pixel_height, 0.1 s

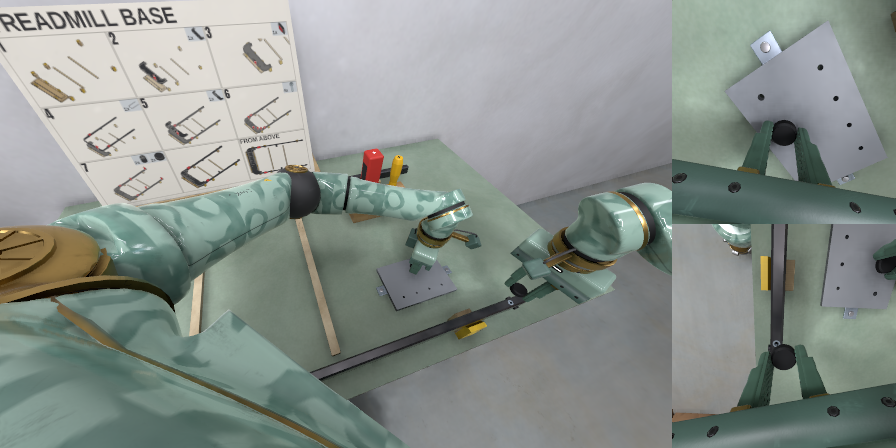R 366 420 187, 0 100 1, -55 -1 84, 26. L 212 524 300, 0 100 0, -46 0 -89, 26. Base. Head 32 50. Camera 550, 0 77 64, 100 0 0

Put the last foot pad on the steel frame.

R520287130500500500474 L416262032500500500474 E500500
